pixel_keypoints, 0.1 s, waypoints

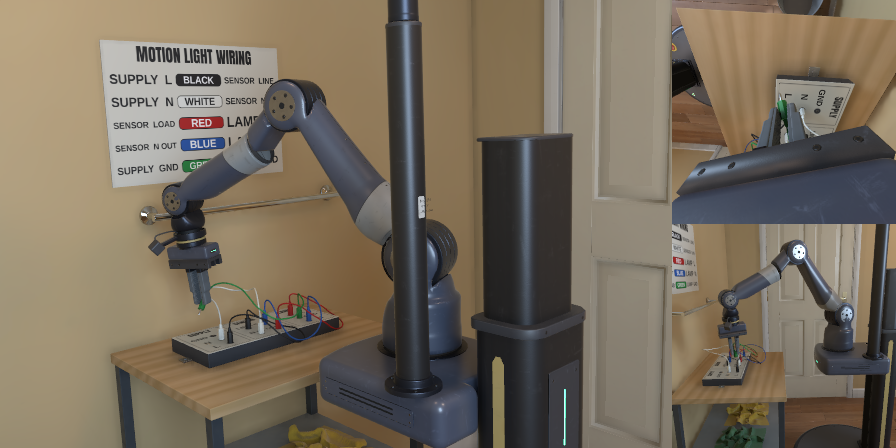R -292 162 1480, 14 97 18, -87 4 50, 13. Base. Camera 516, -4 -99 -15

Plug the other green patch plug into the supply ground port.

R345524511367594529361594525 B500500500
